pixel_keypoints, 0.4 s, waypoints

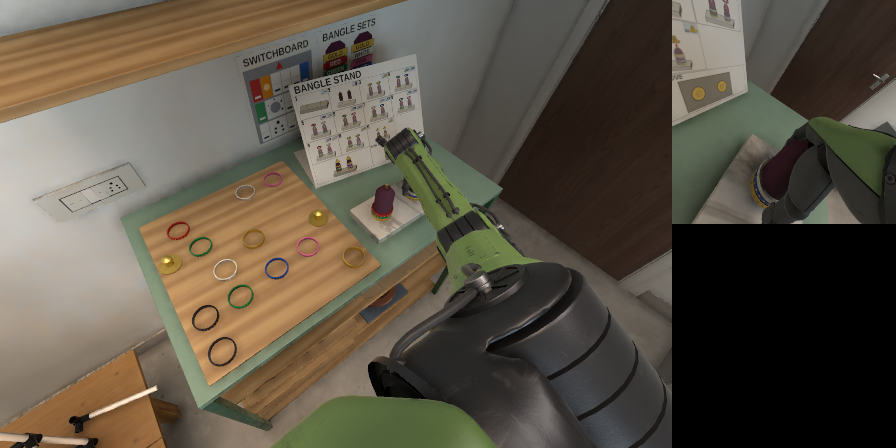R 235 -113 891, 1 60 80, 84 -44 32, 72, tips 14 3 125, 21 90 126, 3 90 126, -13 90 122. Base. Head -37 53. Camera 707, 0 -60 -80

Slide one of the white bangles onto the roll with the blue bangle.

R591382474567441478595423477t500498500i500501500m501501500r500502500 B500500500
